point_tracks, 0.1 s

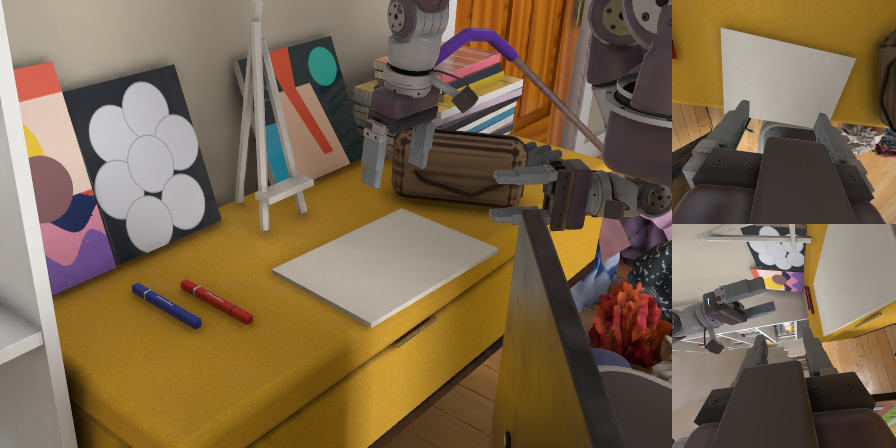R 240 -40 1161, -99 3 -10, -2 89 46, 51. L 86 -82 1155, -9 85 51, 69 -31 65, 94. Camera 612, 2 -89 -46
0: (580.3, 193.2, 1.173)
1: (503.5, 173.1, 1.144)
2: (497.9, 217.3, 1.177)
10: (406.0, 88.2, 1.093)
11: (419.1, 156.0, 1.192)
12: (368.2, 177.3, 1.118)

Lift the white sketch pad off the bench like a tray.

0: (580.3, 194.9, 1.174)
1: (503.6, 174.8, 1.146)
2: (498.0, 219.0, 1.178)
10: (405.4, 90.1, 1.095)
11: (418.6, 157.7, 1.193)
12: (367.7, 179.0, 1.119)
